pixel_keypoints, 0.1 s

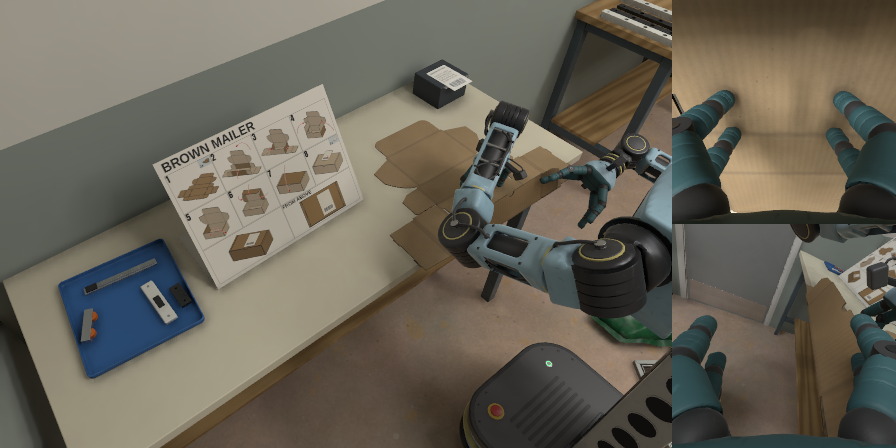R 547 -56 1182, -80 55 -25, -60 -78 19, 110, tips 19 -63 131, 19 63 131, -19 71 128, -19 -64 131. L 367 -95 1267, -4 60 80, -81 45 -38, 81, tips 18 49 131, 19 -48 131, -19 -49 131, -19 48 131. Base. Camera 1720, -2 -66 -75

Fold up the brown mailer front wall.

R778433513766507513725441514t500500500i500500500m500499500r500500500 L657395503627458502657431504t500500500i500498500m500500500r500501500 B500500500
